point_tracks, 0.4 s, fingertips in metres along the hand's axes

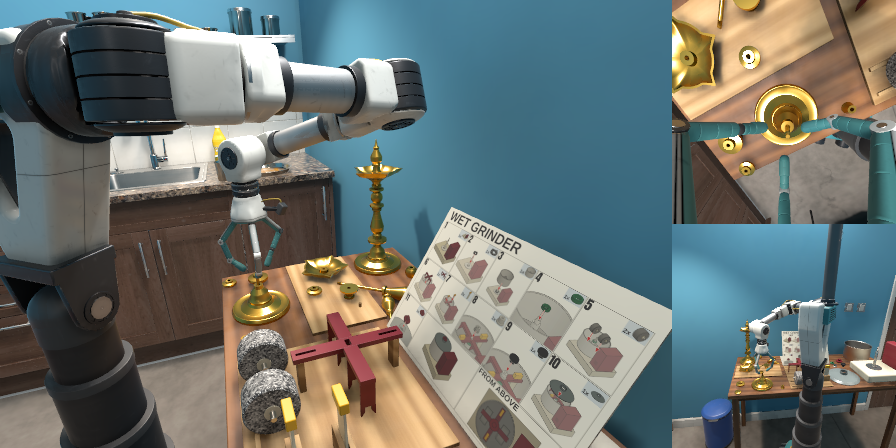R -193 123 888, 5 94 35, -65 29 -70, 52, tips 0 -32 180, 28 17 180, -28 17 180. Base. Camera 509, -5 -94 -35
0: (250.0, 227.6, 0.846)
1: (267.8, 267.7, 0.913)
2: (244.0, 279.1, 0.863)
3 thumb: (0.000, -0.032, 0.180)
4 index: (0.028, 0.017, 0.180)
5 middle: (-0.028, 0.017, 0.180)
base: (0.000, 0.000, 0.000)

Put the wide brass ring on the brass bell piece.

0: (246.8, 200.1, 0.885)
1: (264.8, 240.3, 0.954)
2: (240.4, 250.3, 0.900)
3 thumb: (0.000, -0.035, 0.180)
4 index: (0.030, 0.017, 0.181)
5 middle: (-0.030, 0.018, 0.181)
